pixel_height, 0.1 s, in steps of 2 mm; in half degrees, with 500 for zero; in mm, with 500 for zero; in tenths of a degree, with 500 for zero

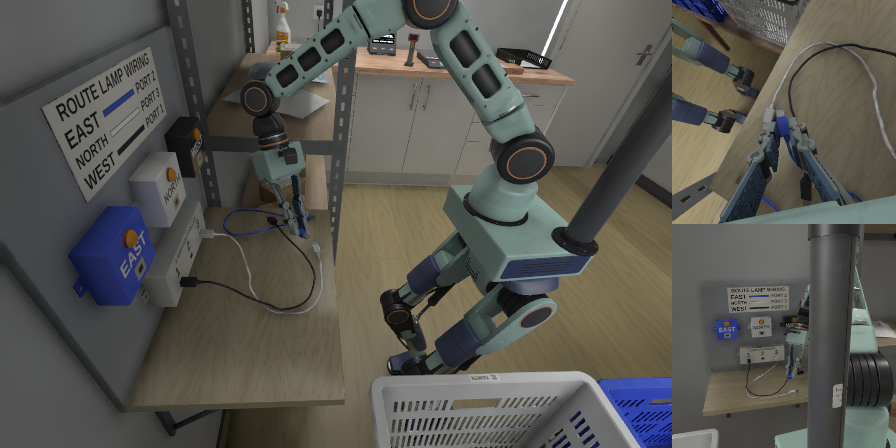R -54 488 605, 29 91 -28, -70 0 -71, 15. Base. Camera 1426, 5 62 78, 100 -7 0

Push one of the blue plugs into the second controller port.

R297223476500525500485 B500500500
